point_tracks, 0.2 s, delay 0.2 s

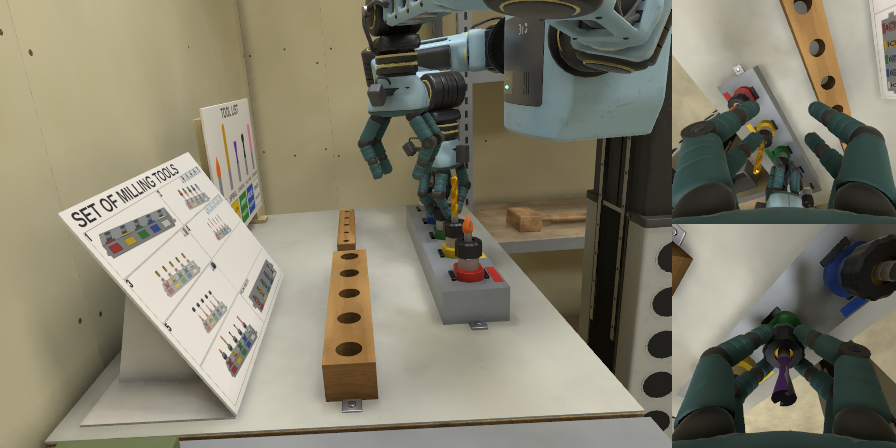R 211 -32 937, 9 95 28, 72 -26 64, 17, tips 20 -16 130, 19 17 130, -19 17 130, -19 -17 130. L 99 -85 726, 9 95 29, -88 -6 47, 46, tips 18 31 131, 19 -31 131, -19 -31 130, -19 31 131. Base. Camera 376, -9 -95 -29
0: (441.6, 145.1, 0.902)
1: (437.8, 209.0, 0.925)
2: (448.7, 204.5, 0.948)
3: (0.020, -0.016, 0.130)
4: (0.019, 0.017, 0.130)
5: (-0.019, 0.017, 0.130)
6: (-0.019, -0.017, 0.130)
10: (396.6, 84.5, 0.691)
11: (380.2, 166.7, 0.741)
12: (421.6, 167.2, 0.710)
13: (0.018, 0.031, 0.131)
14: (0.019, -0.031, 0.131)
15: (-0.019, -0.031, 0.130)
16: (-0.019, 0.031, 0.131)
base: (0.000, 0.000, 0.000)

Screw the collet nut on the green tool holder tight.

0: (441.8, 144.8, 0.902)
1: (437.7, 206.5, 0.940)
2: (449.2, 206.4, 0.933)
3: (0.018, 0.003, 0.121)
4: (0.019, -0.013, 0.114)
5: (-0.019, -0.012, 0.115)
6: (-0.019, 0.012, 0.114)
10: (396.8, 84.4, 0.691)
11: (380.4, 166.6, 0.741)
12: (421.8, 167.0, 0.710)
13: (0.019, 0.031, 0.130)
15: (-0.019, -0.032, 0.130)
